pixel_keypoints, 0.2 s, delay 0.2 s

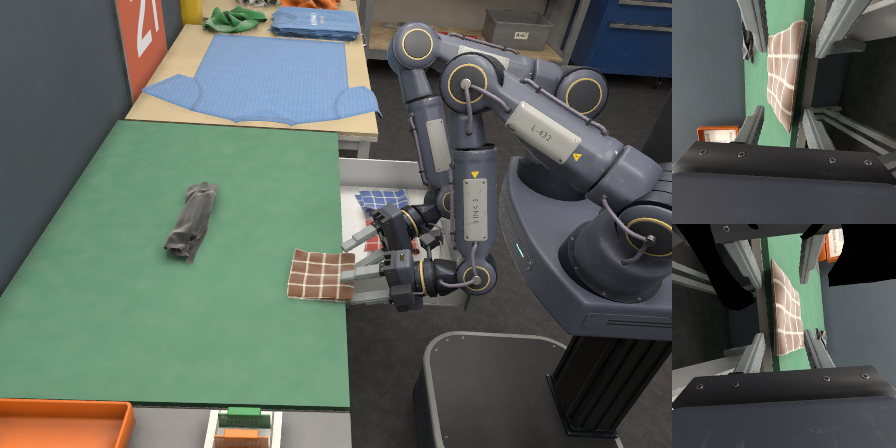R 32 66 1039, -85 49 -20, -30 -76 -58, 50. L 30 117 971, -95 16 28, 30 76 58, 50. Base. Camera 1443, 7 -79 -61

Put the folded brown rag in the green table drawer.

R563503499515557488511540510 L577581500515602489511585513 B500500500
